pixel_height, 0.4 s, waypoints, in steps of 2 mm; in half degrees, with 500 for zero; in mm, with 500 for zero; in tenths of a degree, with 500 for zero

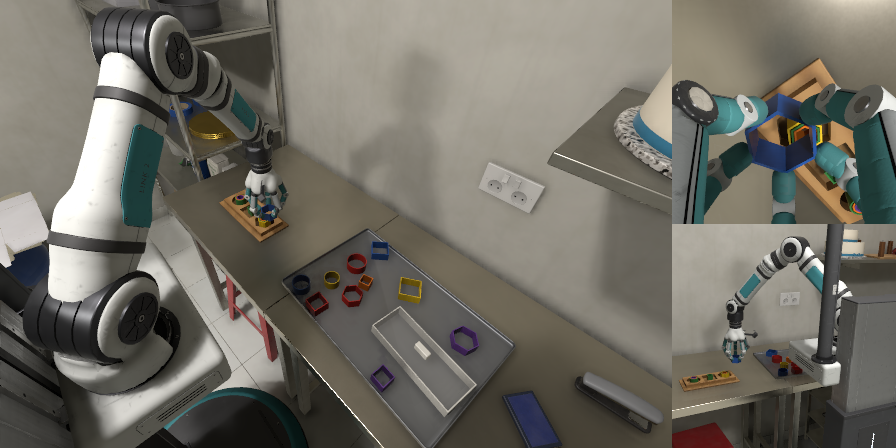R -196 675 772, 0 100 -1, -68 1 73, 46, tips 0 -31 146, 29 -10 146, 18 24 146, -18 25 146, -29 -10 146. Base. Camera 1595, 2 69 72, 100 -3 0

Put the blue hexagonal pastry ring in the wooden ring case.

R261208438500499501485t500503499i496501498m496495498r504496498l506502497 B500500500
